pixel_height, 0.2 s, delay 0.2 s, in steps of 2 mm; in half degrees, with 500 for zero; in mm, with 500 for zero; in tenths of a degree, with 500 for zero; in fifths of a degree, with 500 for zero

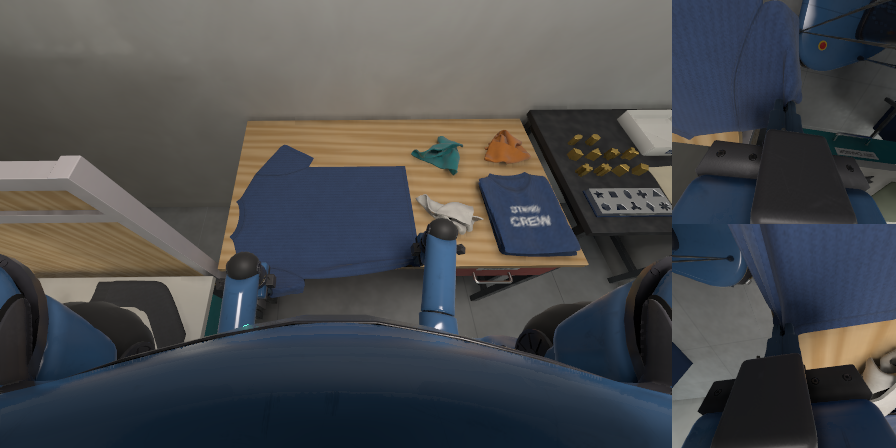R 284 852 298, 0 100 0, -2 0 100, 4. L -217 814 188, 0 100 0, 1 0 -100, 5. Base. Head 0 63. Camera 1687, 0 89 46, 100 0 0

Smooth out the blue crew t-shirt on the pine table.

R418254423500500500496 L264272456500500500502 B500500500
